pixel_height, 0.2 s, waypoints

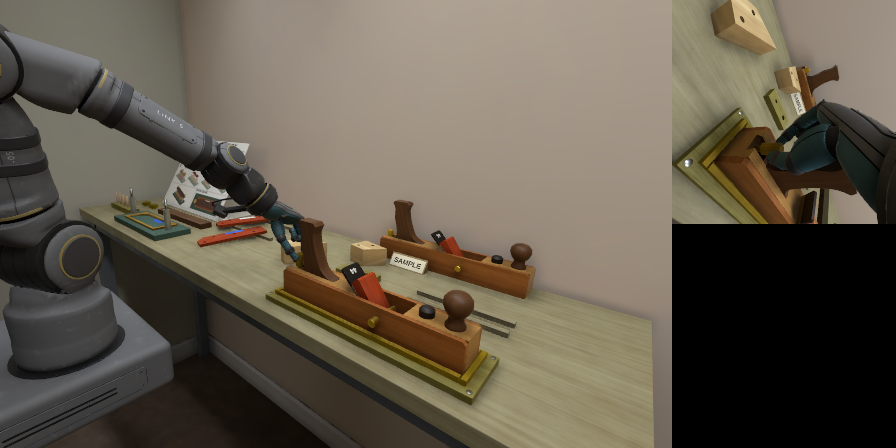R -67 245 648, 33 91 -25, 65 -3 76, 2, tips 13 30 104, 13 53 105, 5 38 53. Base. Camera 335, 1 27 96, 100 -3 0

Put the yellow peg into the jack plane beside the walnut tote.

R297255086500500500498t501511496i501489496m500500501 B500500500
